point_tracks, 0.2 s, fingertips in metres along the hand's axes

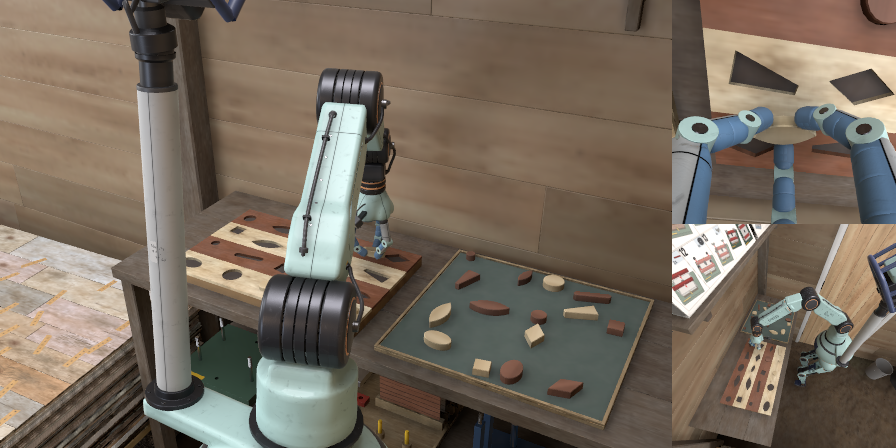R 82 57 1635, 3 88 47, -60 -36 72, 23, tips 0 -19 146, 16 9 146, -19 11 146. Base. Camera 904, -3 -88 -48
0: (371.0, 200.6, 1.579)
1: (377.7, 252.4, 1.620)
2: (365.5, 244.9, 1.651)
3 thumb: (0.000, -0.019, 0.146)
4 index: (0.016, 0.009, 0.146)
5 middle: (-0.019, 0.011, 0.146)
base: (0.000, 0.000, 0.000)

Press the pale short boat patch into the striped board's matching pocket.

0: (348.2, 197.4, 1.596)
1: (352.9, 247.5, 1.643)
2: (346.0, 242.5, 1.664)
3 thumb: (0.000, -0.017, 0.146)
4 index: (0.014, 0.010, 0.145)
5 middle: (-0.014, 0.008, 0.145)
